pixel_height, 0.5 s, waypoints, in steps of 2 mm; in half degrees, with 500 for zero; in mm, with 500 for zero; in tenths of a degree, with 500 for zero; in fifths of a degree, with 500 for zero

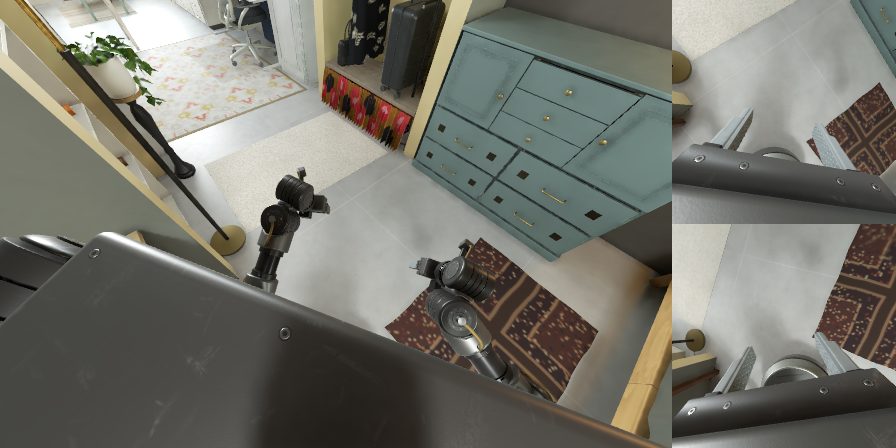R 273 644 238, 0 91 42, 94 15 -31, 83. L -73 623 448, 14 90 40, 98 -8 -18, 83. Base. Head 20 58. Camera 1486, 0 85 53, 100 0 0

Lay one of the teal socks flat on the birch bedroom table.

R426269421500499500500 L314208432 B580512677 E500500
